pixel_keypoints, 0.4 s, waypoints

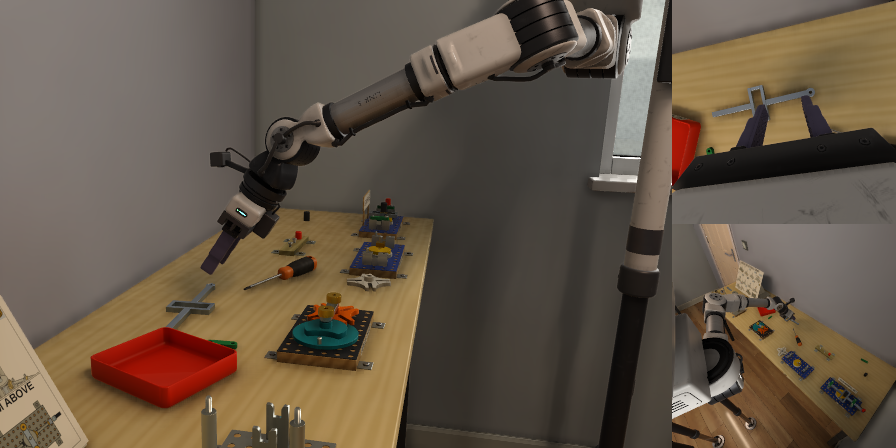R -187 56 981, -56 79 26, 13 -22 97, 48. Base. Camera 350, 3 -97 -23

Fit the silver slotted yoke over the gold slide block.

R385491462335596460352575463 B500500500
